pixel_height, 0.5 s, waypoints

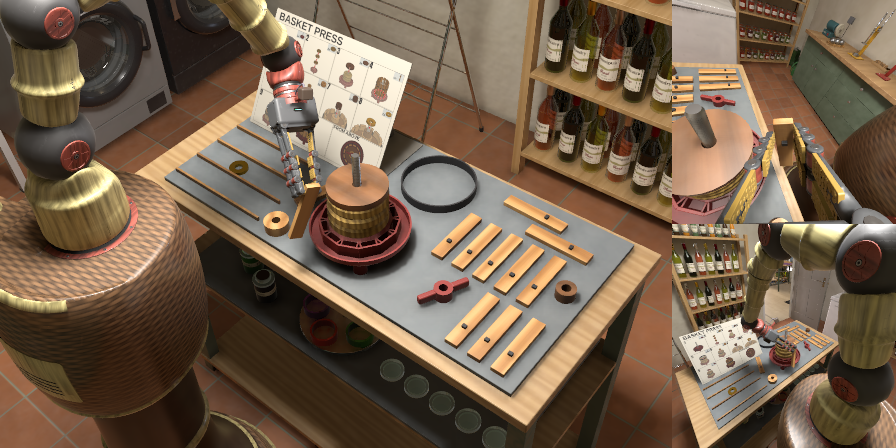R -137 1093 1206, 15 61 -78, -86 -31 -40, 29. Base. Camera 1315, -5 71 71, 100 7 0

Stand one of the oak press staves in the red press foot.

R307135234484459456492 B500500500
